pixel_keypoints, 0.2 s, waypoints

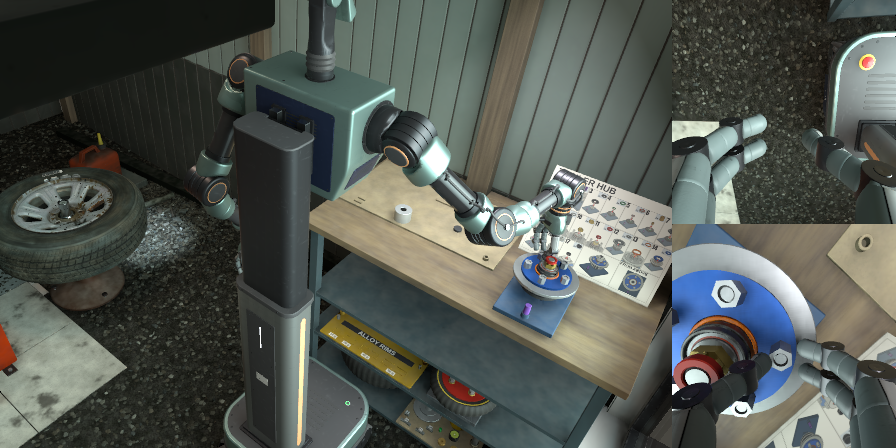R 617 79 1645, -6 79 61, -9 -61 79, 21, tips 0 -19 145, 12 19 146, -12 19 146. L -315 176 1964, -16 74 66, 72 54 -43, 30, tips 0 24 145, 12 -23 147, -12 -23 147. Base. Camera 2028, 6 -78 -62

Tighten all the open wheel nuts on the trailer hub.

R715494501707550500700533504t500498501i500501501m500500500 L413537500417579499406565501t500500500i500500500m500500500
